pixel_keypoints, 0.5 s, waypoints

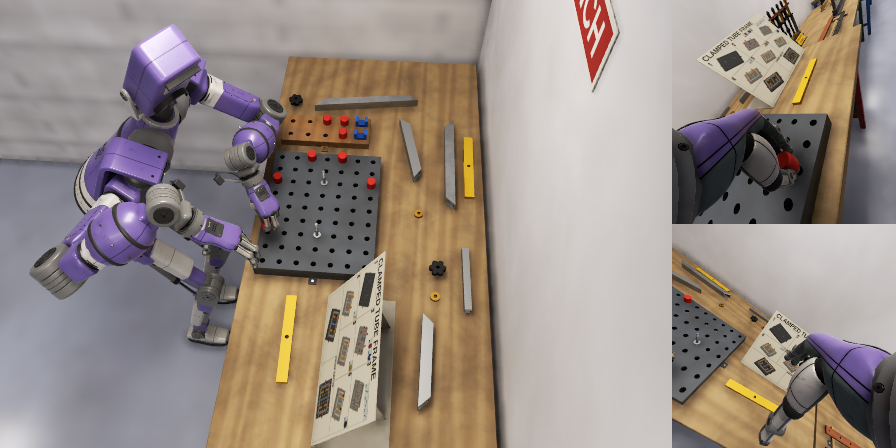R -242 67 1375, 2 57 82, 100 6 -7, 96, tips 15 -12 123, 21 106 124, 4 106 125, -13 107 122. L -207 -2 1762, 2 57 82, -64 -62 45, 21, tips 15 -27 124, 24 -63 126, 6 -64 125, -10 -43 56. Base. Camera 1529, -2 -57 -82

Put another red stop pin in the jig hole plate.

R385498500370539500419544500 L425465503428496501433505505t502480494i498511496m500508497r500500500 B500500500
